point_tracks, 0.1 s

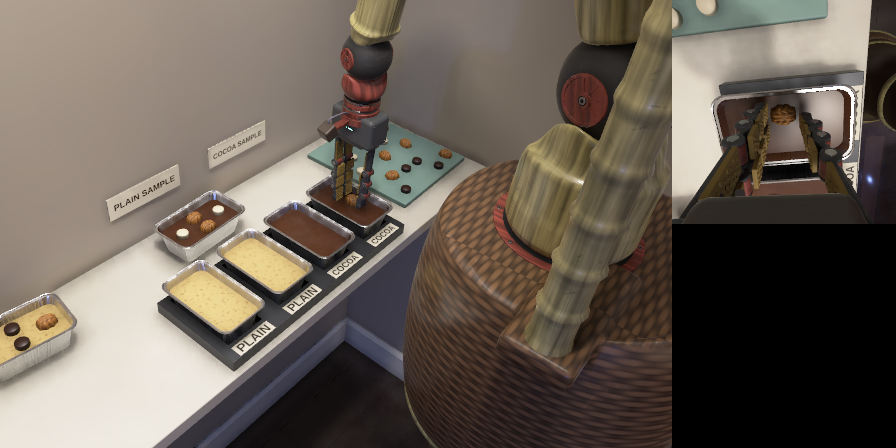R 30 -60 1213, -7 77 64, 73 47 -48, 34. Base. Camera 796, 7 -77 -64
0: (356.9, 137.1, 1.137)
1: (340.4, 184.8, 1.226)
2: (361.8, 197.8, 1.200)
base: (0.000, 0.000, 0.000)

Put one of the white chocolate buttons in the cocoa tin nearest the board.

0: (358.8, 123.9, 1.126)
1: (341.6, 173.3, 1.215)
2: (364.1, 185.6, 1.190)
